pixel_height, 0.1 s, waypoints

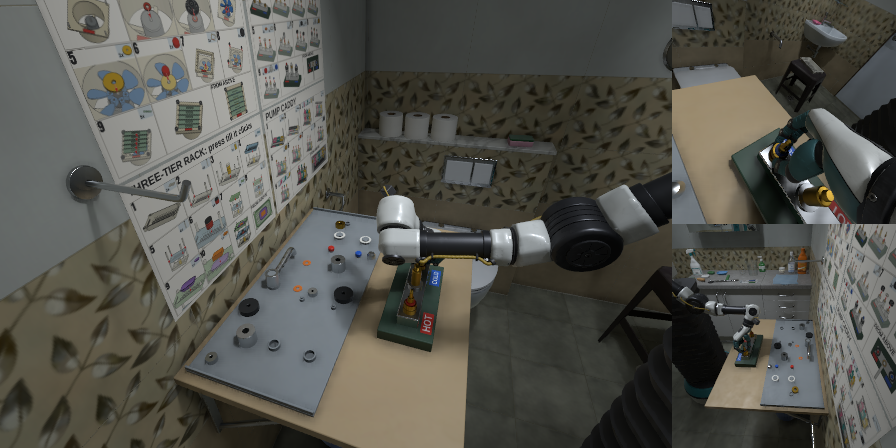R 197 551 670, -5 96 27, 98 0 20, 20, tips 14 28 124, 24 64 125, 6 63 125, -10 43 56, -22 42 50. Base. Camera 638, -2 55 84, 100 3 0

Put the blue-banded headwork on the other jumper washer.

R420257086498489500504t500497500i500503500m500503500r500499500l500500500 B500500500
